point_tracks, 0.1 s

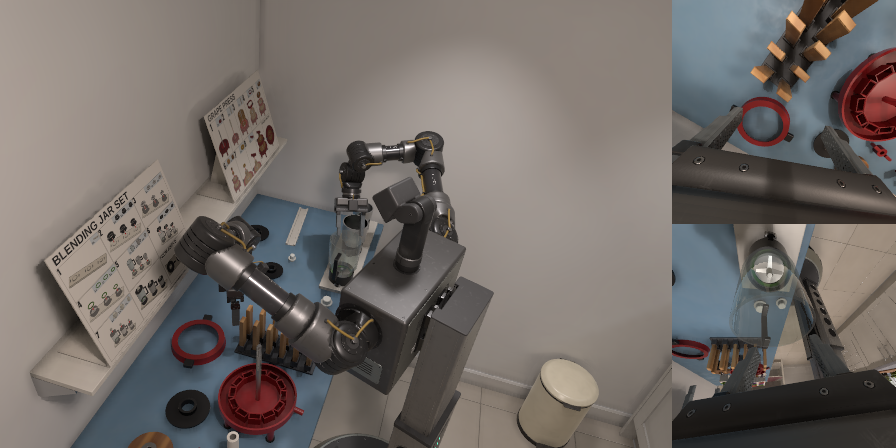R 49 30 1847, -3 100 4, 99 3 16, 70. L -299 243 1564, -11 79 60, 19 61 -77, 110. Base. Camera 1364, 10 -79 -60
0: (350.2, 197.2, 1.842)
1: (336.4, 231.3, 1.840)
2: (361.6, 231.9, 1.854)
10: (233.5, 275.7, 1.492)
11: (234.9, 322.0, 1.514)
12: (232.9, 289.8, 1.614)
base: (0.000, 0.000, 0.000)

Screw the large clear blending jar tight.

0: (344.3, 198.0, 1.820)
1: (339.5, 234.9, 1.825)
2: (360.1, 227.7, 1.871)
10: (233.5, 275.8, 1.491)
11: (234.9, 322.1, 1.514)
12: (233.0, 289.9, 1.614)
